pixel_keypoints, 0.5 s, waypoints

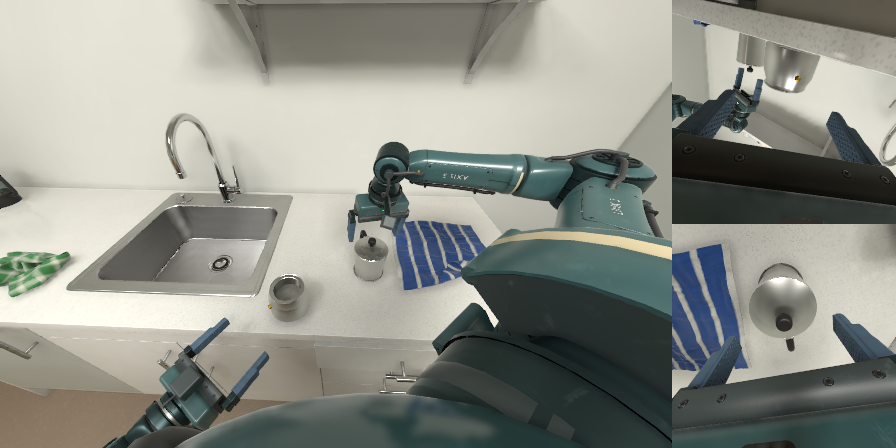R 97 25 577, -4 67 74, -98 11 -16, 110. L -188 234 446, 55 -52 65, -83 -36 42, 110. Base. Head -36 39. Camera 1434, 0 -78 -63

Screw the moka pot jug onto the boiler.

R540501590555539576510548578 L345766500385647500428703500 B500500500 E499500
